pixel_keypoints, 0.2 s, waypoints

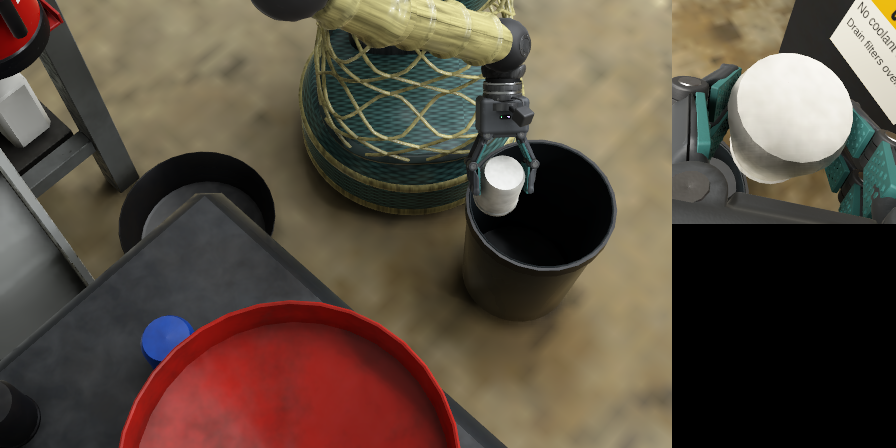R 279 -68 1466, 3 96 27, -100 3 0, 76. Camera 1945, -4 -45 -89

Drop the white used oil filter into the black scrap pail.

R671340527701435529654448526
